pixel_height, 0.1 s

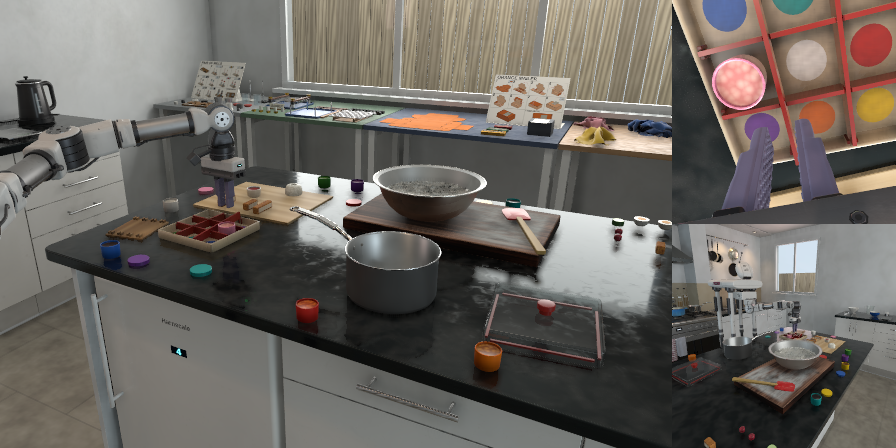R -291 473 1400, 0 100 0, -85 1 52, 18. Base. Camera 557, 0 36 93, 100 0 0

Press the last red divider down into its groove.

R225201083500500500500
